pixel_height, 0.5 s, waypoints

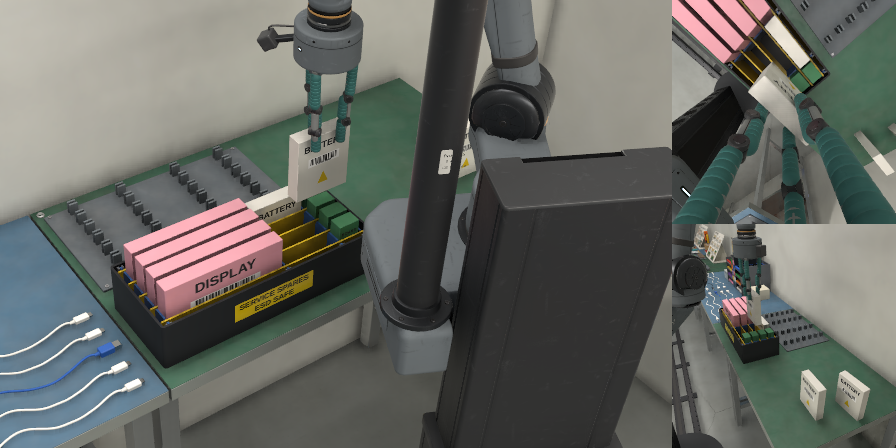R 33 926 1327, 1 100 1, -60 0 80, 38. Base. Camera 1187, 4 64 77, 100 -6 0

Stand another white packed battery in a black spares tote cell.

R301152252499500500489 B500500500
